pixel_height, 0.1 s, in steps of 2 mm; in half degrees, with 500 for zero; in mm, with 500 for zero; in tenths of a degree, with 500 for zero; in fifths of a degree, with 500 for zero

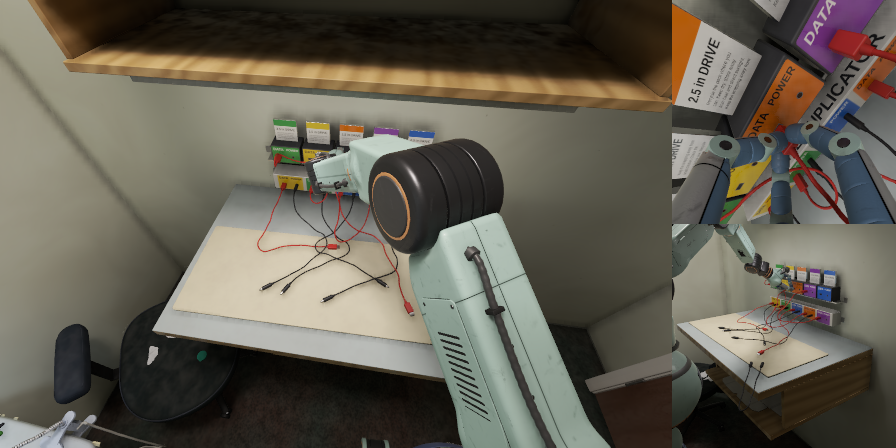R 16 527 679, 16 54 82, -6 84 -54, 5, tips 0 -5 142, 12 3 145, -14 4 146. Base. Head 8 50. Camera 1555, 0 76 65, 100 0 0

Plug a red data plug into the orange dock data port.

R341163513499500498495t500507496i480492488m522491487 B500500500
